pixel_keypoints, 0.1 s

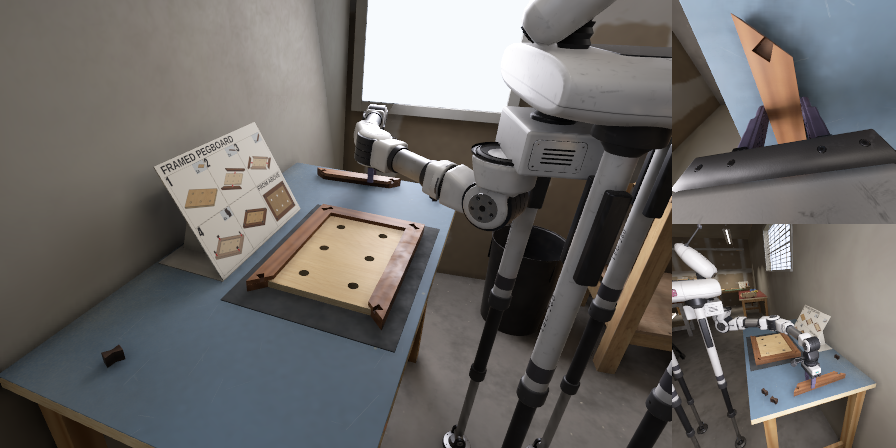R 130 -173 1536, -3 88 48, -27 45 -85, 44. Base. Camera 1407, 3 -88 -48

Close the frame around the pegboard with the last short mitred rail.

R537378498536422495533430501
